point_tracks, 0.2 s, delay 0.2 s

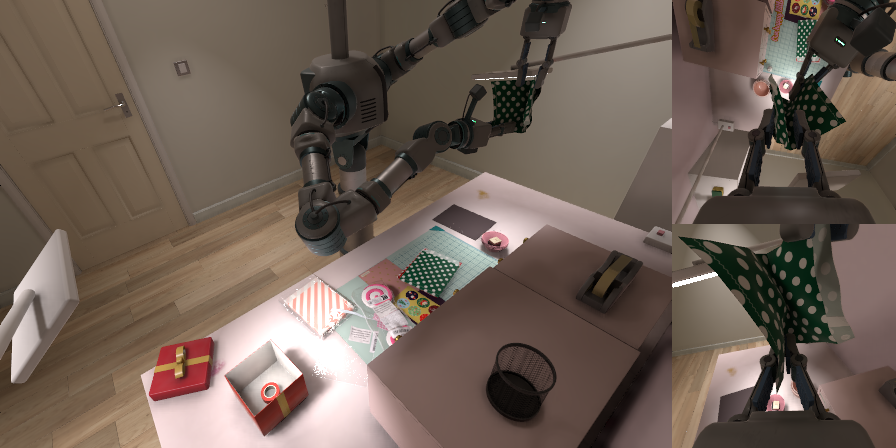R 415 -236 816, 92 -21 32, 38 52 -77, 2. L 423 -315 729, 9 80 60, -75 -34 56, 25. Base. Camera 817, -9 -80 -60
0: (466.4, 132.1, 0.778)
1: (502.5, 124.4, 0.824)
2: (509.5, 127.1, 0.808)
10: (545.8, 13.2, 0.657)
11: (518.8, 76.9, 0.741)
12: (541.0, 79.0, 0.716)
base: (0.000, 0.000, 0.000)

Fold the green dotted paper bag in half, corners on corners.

0: (465.0, 138.6, 0.788)
1: (500.3, 130.5, 0.836)
2: (508.2, 133.7, 0.816)
10: (545.8, 13.2, 0.657)
11: (518.8, 76.9, 0.741)
12: (541.1, 78.9, 0.716)
